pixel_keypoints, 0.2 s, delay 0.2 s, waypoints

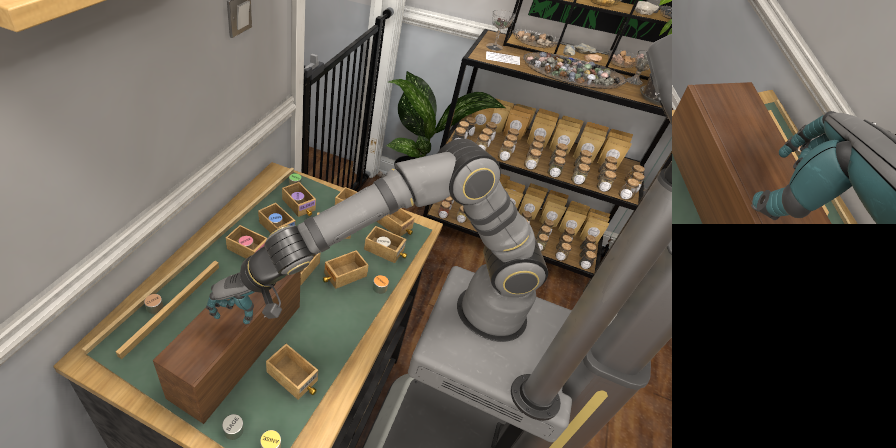R -193 171 905, -7 73 68, -99 -15 7, 28, tips 13 11 105, 13 67 105, 5 37 62. Base. Camera 939, 7 -73 -68

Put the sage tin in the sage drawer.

R387662423406725430379719430t500500500i500501500m500500500 B500500500
